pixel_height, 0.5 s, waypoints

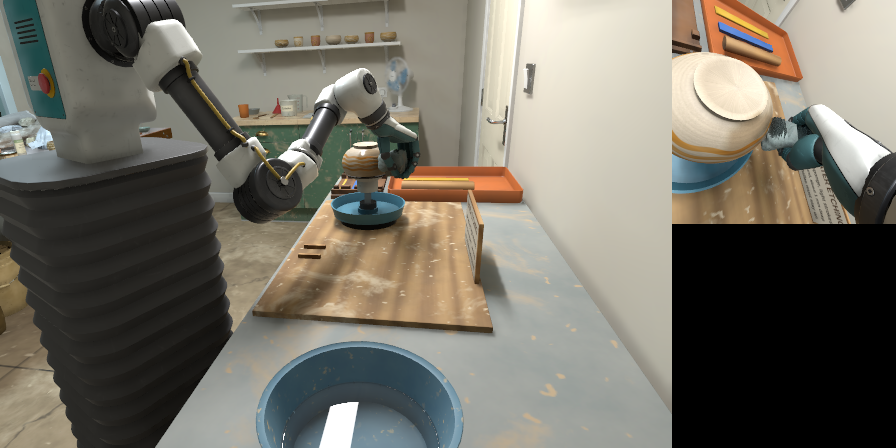R 132 257 977, 6 99 -12, 83 1 56, 0, tips 15 47 121, 22 59 125, 4 55 124, -13 51 122, -28 54 109. Base. Camera 412, -2 36 93, 100 5 0

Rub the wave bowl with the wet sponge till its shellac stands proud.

R392188117516498510500t504518491i498484494m501493497 B500500500
